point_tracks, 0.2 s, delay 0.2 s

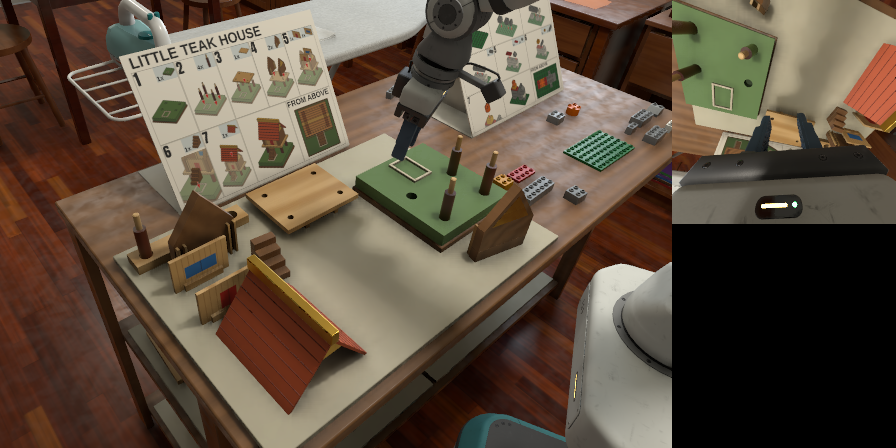R 109 -125 823, -22 68 70, -43 58 -69, 37. Base. Camera 651, 5 -75 -66
0: (430.8, 76.9, 0.739)
1: (410.1, 135.0, 0.843)
2: (397.7, 152.1, 0.804)
base: (0.000, 0.000, 0.000)

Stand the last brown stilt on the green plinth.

0: (362.3, 71.7, 0.710)
1: (346.9, 131.6, 0.815)
2: (330.9, 148.9, 0.775)
